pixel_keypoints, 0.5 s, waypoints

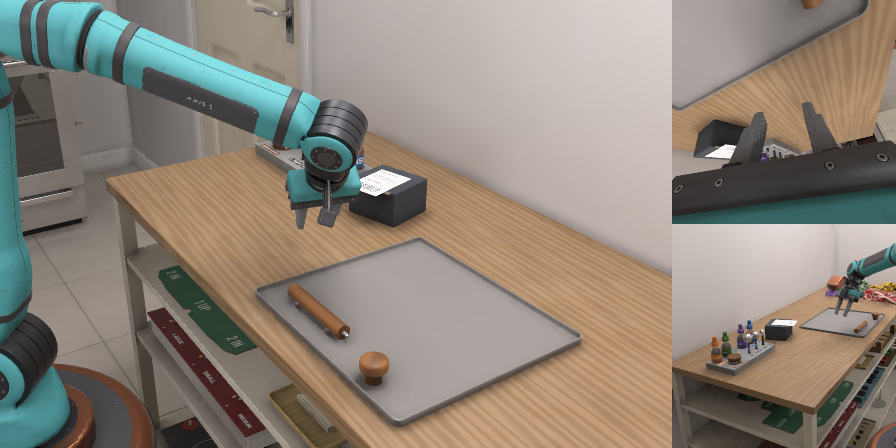R -35 -9 1306, -15 53 83, -96 13 -25, 43. Base. Camera 680, 0 -90 -44

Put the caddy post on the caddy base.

R518521392507568405473584391 B500500500
